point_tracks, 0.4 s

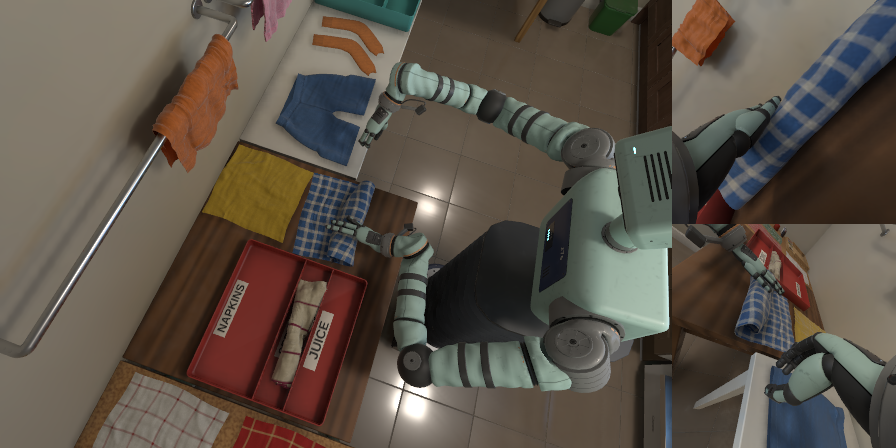R 106 -246 1109, -9 37 92, -72 62 -31, 25, tips 13 20 104, 18 58 105, 3 58 105. L 44 43 1088, -51 18 84, 80 45 39, 26, tips 48 -87 63, 22 -120 82, 3 -129 85. Base. Camera 1024, 8 -37 -92
0: (378.7, 113.9, 0.998)
1: (376.1, 135.7, 1.116)
2: (365.6, 144.1, 1.102)
3: (0.013, 0.020, 0.104)
4: (0.018, 0.058, 0.105)
5: (0.003, 0.058, 0.105)
10: (374.7, 231.0, 0.987)
11: (356.2, 241.0, 1.097)
12: (343.8, 234.2, 1.079)
13: (0.048, -0.087, 0.063)
14: (0.022, -0.120, 0.082)
15: (0.003, -0.129, 0.085)
base: (0.000, 0.000, 0.000)

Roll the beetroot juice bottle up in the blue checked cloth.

0: (378.6, 114.0, 0.998)
1: (376.0, 135.8, 1.116)
2: (365.5, 144.1, 1.102)
3: (0.013, 0.021, 0.104)
4: (0.018, 0.059, 0.105)
10: (367.8, 229.1, 0.990)
11: (350.2, 239.7, 1.100)
12: (337.5, 232.7, 1.082)
13: (0.048, -0.086, 0.065)
